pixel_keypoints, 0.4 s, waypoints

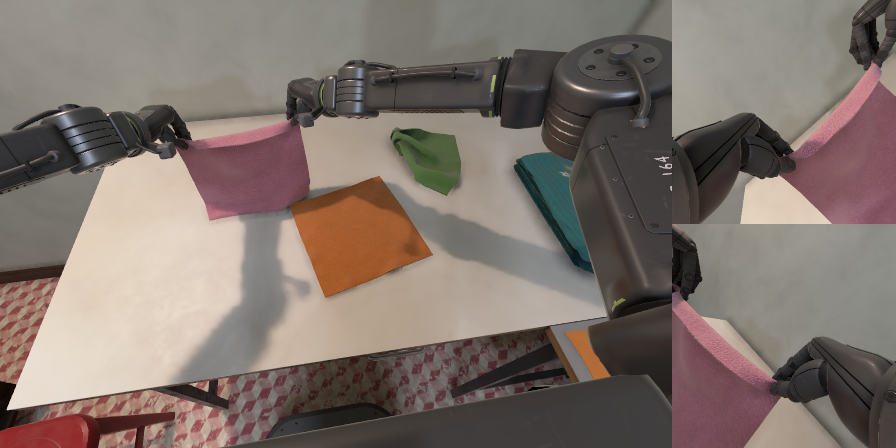R -86 -217 629, -35 34 87, -50 -86 13, 0, tips 14 33 105, 19 44 106, 4 46 105, -11 38 103, -23 40 92. L -289 -156 586, 9 25 96, 0 97 -25, 0, tips 12 -34 105, 17 -47 106, 3 -46 106, -11 -38 102, -23 -40 91. Base. Head -9 54. Camera 1397, 0 -58 -81

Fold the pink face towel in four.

R475292589457349578453338573t503534481i497480491m500492496r500500500l500500500 L315330597354382583355369580t505466482i499521490m501510495r500500500l500500500
